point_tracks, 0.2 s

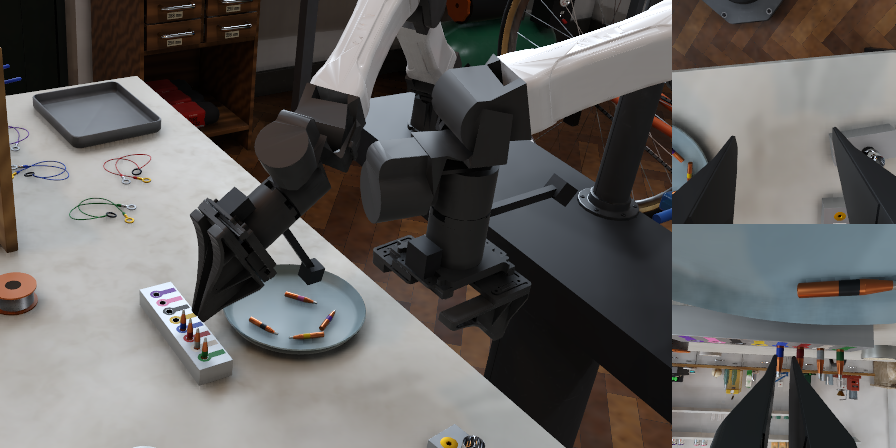R -147 95 1054, -72 67 -18, 59 45 -67, 11. L 144 89 987, -6 83 56, 58 49 -66, 75. Camera 686, 11 -85 -52
0: (281.7, 235.8, 1.076)
1: (196.9, 301.4, 1.065)
2: (210.5, 315.4, 1.044)
10: (490.3, 212.9, 0.920)
11: (503.9, 333.9, 0.956)
12: (442.9, 284.1, 1.018)

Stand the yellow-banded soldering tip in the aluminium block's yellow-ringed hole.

0: (309.7, 217.2, 1.062)
1: (230.8, 289.9, 1.065)
2: (246.7, 305.4, 1.039)
10: (490.4, 213.0, 0.920)
11: (503.9, 334.0, 0.956)
12: (442.9, 284.2, 1.018)
